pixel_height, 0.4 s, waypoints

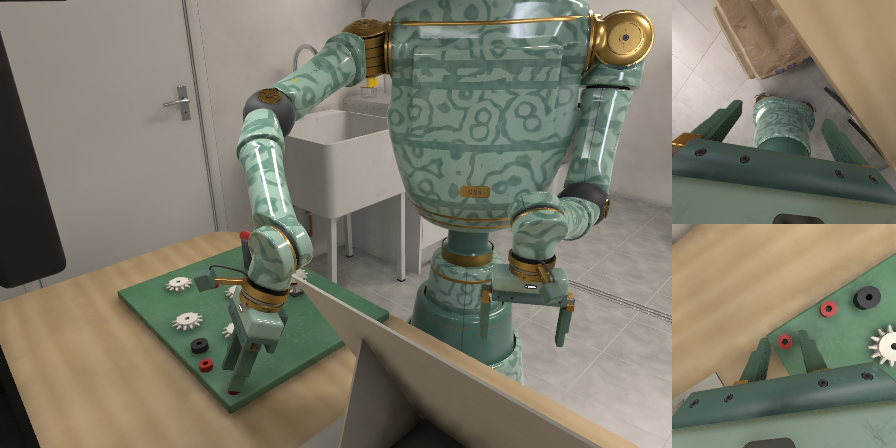R -171 487 580, -40 90 -16, -38 0 93, 39. L 297 508 681, 0 100 0, -97 0 23, 110. Camera 538, -1 40 92, 100 4 0

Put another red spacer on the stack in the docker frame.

R234382031500501500478 L520333030
